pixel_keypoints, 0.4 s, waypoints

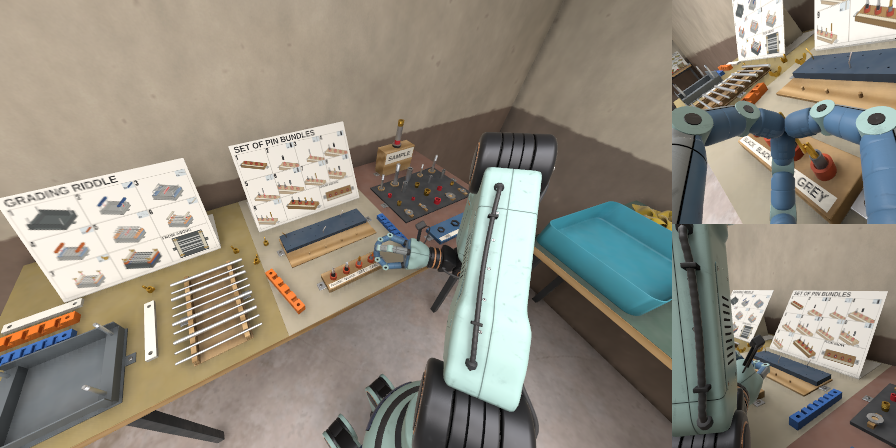R 111 71 705, -98 -15 16, 12 21 97, 1, tips 0 -8 132, 8 5 132, -8 3 132. Base. Camera 638, 0 -71 -71

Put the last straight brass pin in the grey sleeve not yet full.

R577545512535535518536535506t500503498i496497497m504499497
